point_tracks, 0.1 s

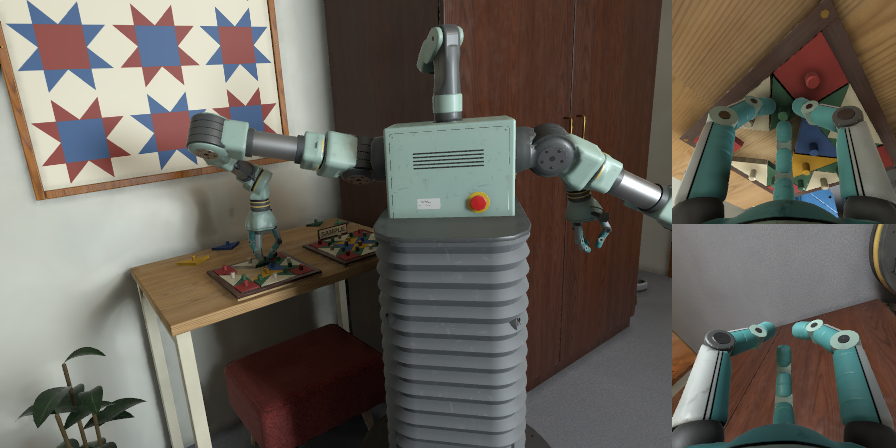R 736 59 1309, 36 88 31, -87 19 46, 22, tips 0 -19 146, 16 9 146, -16 9 146. L -221 99 1387, 3 96 29, 91 -14 38, 22, tips 0 19 146, 16 -9 146, -16 -9 146. Base. Camera 462, -9 -96 -26
0: (581.1, 206.5, 1.273)
1: (597.1, 242.2, 1.300)
2: (580.8, 244.7, 1.319)
3: (0.000, -0.019, 0.146)
4: (0.016, 0.009, 0.146)
5: (-0.016, 0.009, 0.146)
10: (259.8, 217.8, 1.353)
11: (269.5, 254.2, 1.395)
12: (256.2, 256.5, 1.379)
13: (0.000, 0.019, 0.146)
14: (0.016, -0.009, 0.146)
15: (-0.016, -0.009, 0.146)
base: (0.000, 0.000, 0.000)

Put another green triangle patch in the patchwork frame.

0: (581.1, 206.5, 1.273)
1: (597.1, 242.3, 1.300)
2: (580.8, 244.7, 1.319)
4: (0.017, 0.009, 0.146)
5: (-0.017, 0.009, 0.146)
10: (259.5, 214.8, 1.351)
11: (269.1, 251.4, 1.394)
12: (255.8, 253.7, 1.377)
13: (0.000, 0.019, 0.147)
15: (-0.015, -0.009, 0.146)
